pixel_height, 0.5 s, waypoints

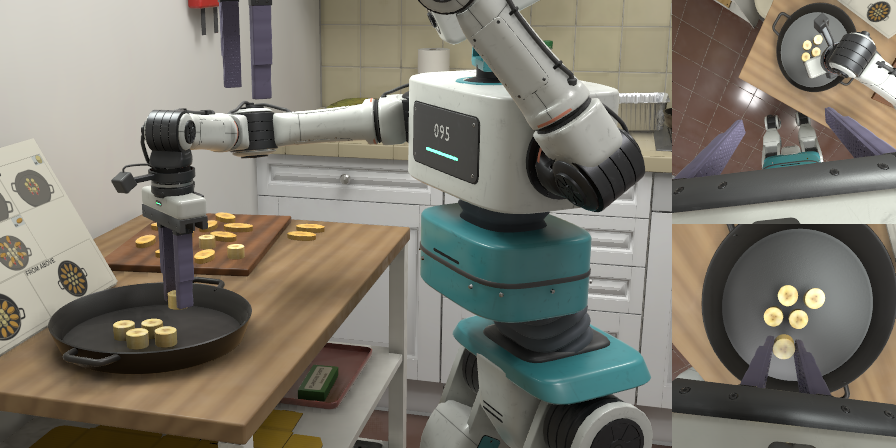R -250 488 1388, 0 100 0, -59 0 81, 32. L -124 151 1293, 0 100 0, -37 0 93, 128. Base. Camera 556, 0 26 97, 100 1 0

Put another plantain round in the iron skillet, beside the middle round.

R178316032500499499497 L245083405 B500500500
